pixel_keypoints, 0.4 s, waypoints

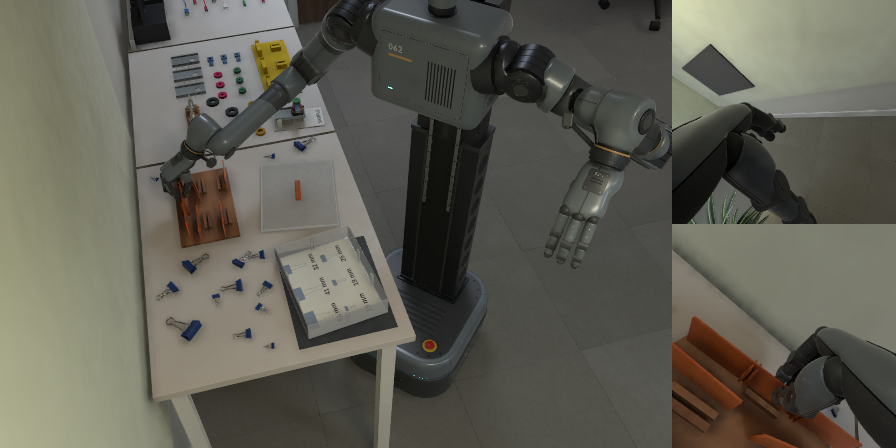R -440 -84 1864, 3 66 75, -95 25 -19, 0, tips 17 39 123, 24 53 125, 6 53 124, -13 40 65. L 409 14 1161, 3 67 74, 53 -64 56, 96, tips 17 13 122, 29 -106 123, 6 -107 125, -18 -107 121. Base. Camera 1383, -3 -67 -74

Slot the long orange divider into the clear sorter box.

R346400472359447473352450473t504526488i499484493m500488493r500500496 L746438500 B500500500
